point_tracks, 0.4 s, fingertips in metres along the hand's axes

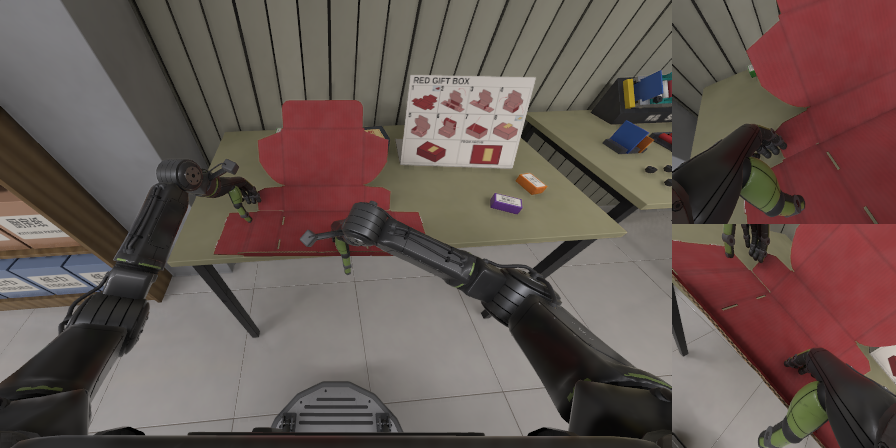R 16 78 638, 3 73 68, -25 -65 71, 96, tips 16 -8 123, 21 105 125, 2 114 124, -12 107 121, -28 103 103. L -245 -46 708, 35 68 65, -2 69 -72, 70, tips 15 -4 125, 21 -89 126, 4 -89 125, -12 -90 122, -28 -91 108. Base. Head 0 49. Camera 1333, 0 -66 -75
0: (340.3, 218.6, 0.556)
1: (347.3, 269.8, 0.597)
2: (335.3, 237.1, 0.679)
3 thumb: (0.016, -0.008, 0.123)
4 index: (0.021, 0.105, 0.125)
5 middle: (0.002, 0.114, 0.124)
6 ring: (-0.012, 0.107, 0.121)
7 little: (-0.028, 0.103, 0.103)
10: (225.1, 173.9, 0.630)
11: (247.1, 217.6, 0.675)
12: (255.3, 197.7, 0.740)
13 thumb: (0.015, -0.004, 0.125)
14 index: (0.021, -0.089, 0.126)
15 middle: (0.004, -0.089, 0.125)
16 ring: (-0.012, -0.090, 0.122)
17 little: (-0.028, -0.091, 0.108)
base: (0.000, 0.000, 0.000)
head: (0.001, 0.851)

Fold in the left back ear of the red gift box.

0: (339.8, 222.7, 0.570)
1: (347.1, 272.6, 0.606)
2: (335.9, 244.2, 0.686)
3 thumb: (0.015, -0.008, 0.123)
4 index: (0.021, 0.106, 0.124)
5 middle: (0.008, 0.093, 0.128)
6 ring: (-0.013, 0.107, 0.122)
7 little: (-0.028, 0.105, 0.102)
10: (224.9, 173.9, 0.632)
11: (246.8, 217.4, 0.677)
12: (255.0, 197.6, 0.742)
14 index: (0.021, -0.089, 0.125)
15 middle: (0.004, -0.088, 0.125)
17 little: (-0.028, -0.092, 0.108)
head: (0.003, 0.851)
